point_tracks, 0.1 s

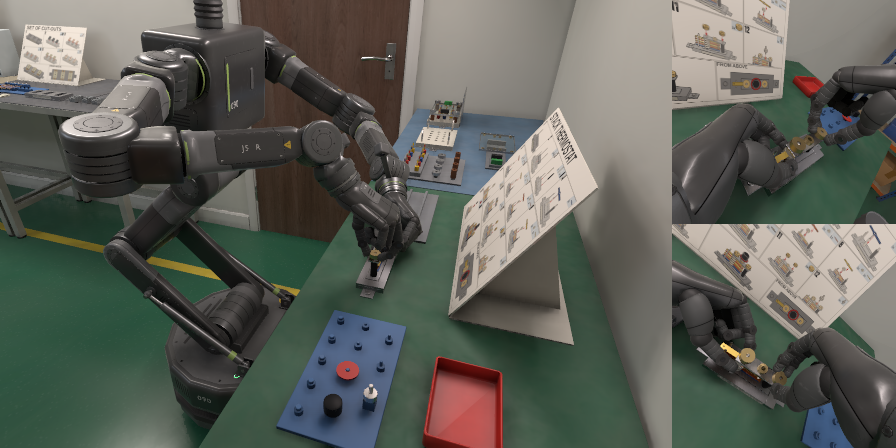R 71 48 769, -1 87 50, 97 13 -21, 13, tips 15 33 124, 24 60 126, 7 61 125, -10 40 63, -21 40 57. L 93 49 834, -55 75 -37, -78 -31 54, 5, tips 15 -32 124, 15 -61 125, 7 -44 65, -10 -42 57, -21 -41 52. Base. Camera 491, 1 -87 -50
0: (378.1, 189.6, 0.709)
1: (365.1, 248.3, 0.772)
2: (382.9, 250.9, 0.766)
3: (0.015, 0.033, 0.124)
4: (0.024, 0.060, 0.126)
5: (0.007, 0.061, 0.125)
6: (-0.010, 0.040, 0.063)
7: (-0.021, 0.040, 0.057)
10: (411.8, 203.3, 0.879)
11: (376.9, 245.8, 0.841)
12: (387.8, 250.2, 0.827)
13: (0.015, -0.032, 0.124)
14: (0.015, -0.061, 0.125)
15: (0.007, -0.044, 0.065)
16: (-0.010, -0.042, 0.057)
17: (-0.021, -0.041, 0.052)
base: (0.000, 0.000, 0.000)

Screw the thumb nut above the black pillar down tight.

0: (378.9, 189.9, 0.709)
1: (370.2, 247.7, 0.775)
2: (379.0, 251.9, 0.763)
3: (0.016, 0.039, 0.123)
4: (0.023, 0.056, 0.124)
5: (0.006, 0.058, 0.124)
6: (-0.010, 0.040, 0.060)
7: (-0.021, 0.040, 0.055)
10: (412.1, 203.4, 0.878)
11: (378.1, 246.2, 0.839)
12: (386.7, 249.7, 0.829)
13: (0.016, -0.040, 0.122)
14: (0.016, -0.055, 0.123)
16: (-0.010, -0.043, 0.057)
